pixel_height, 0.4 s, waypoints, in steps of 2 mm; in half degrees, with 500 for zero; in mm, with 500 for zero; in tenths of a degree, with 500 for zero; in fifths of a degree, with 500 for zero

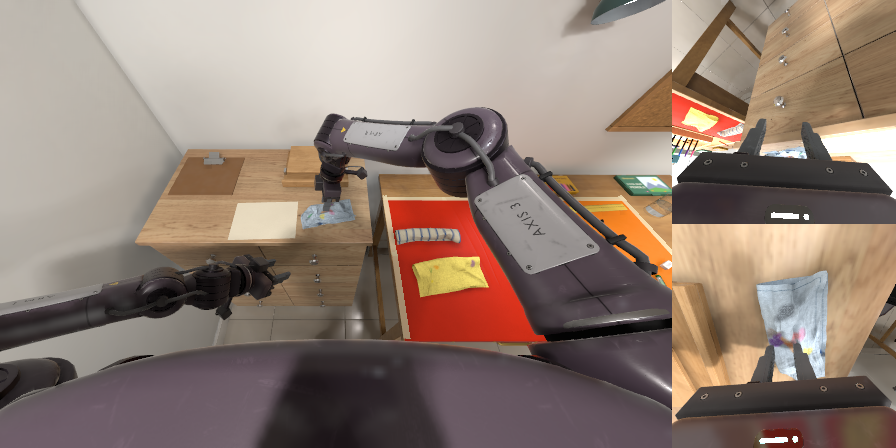R -33 579 469, -17 98 -3, 14 0 -99, 26. L -161 594 244, 40 77 49, -77 0 64, 50. Base. Head 0 56. Camera 1508, 0 83 56, 100 0 0

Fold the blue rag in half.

R325205458500500500500 L277268457 B500500500 E499500
